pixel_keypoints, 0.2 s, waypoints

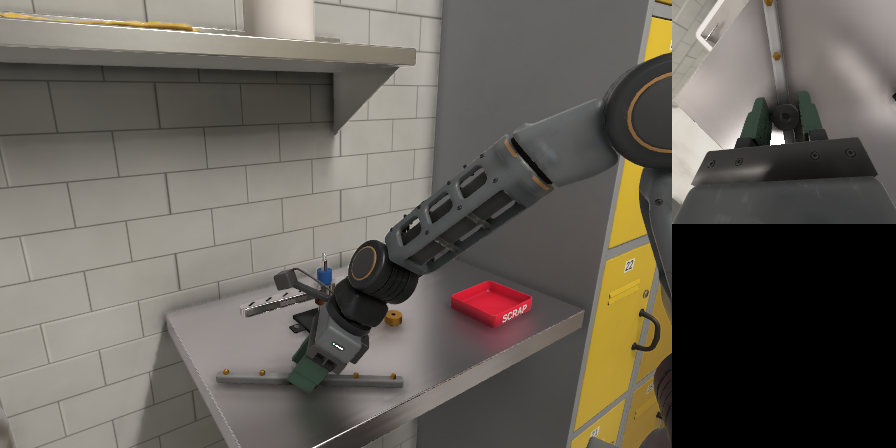R -45 210 611, -57 78 27, 4 -29 95, 35. Base. Camera 400, -1 -96 -29

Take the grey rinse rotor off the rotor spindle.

R516626502465737492470695510 B501500500
